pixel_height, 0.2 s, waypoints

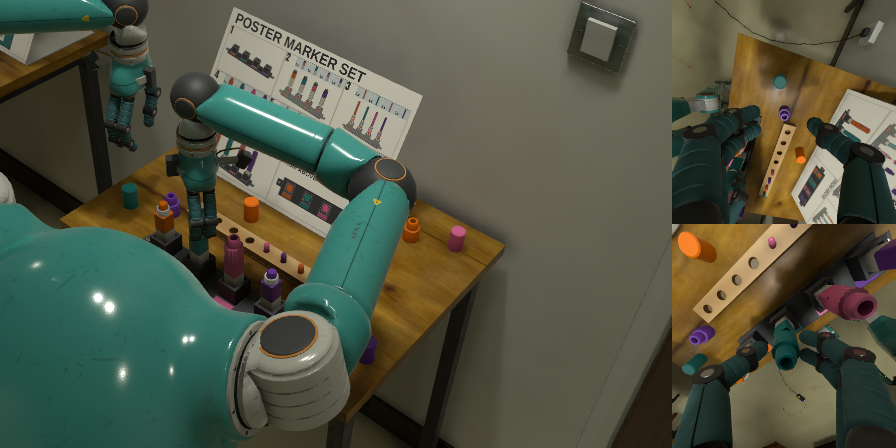R -155 948 1026, -3 100 -2, 30 -1 -95, 34, tips 0 -26 145, 12 25 146, -12 25 147. L -273 898 1190, 0 100 1, 39 -1 92, 51, tips 0 34 146, 12 -34 147, -12 -34 147. Base. Camera 1069, 5 67 74, 100 -7 0

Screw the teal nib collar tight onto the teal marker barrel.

R197220122500503500493t500505500i500496500m500495500 L137129172500500500501t500501500i500500500m500500500 B500500500
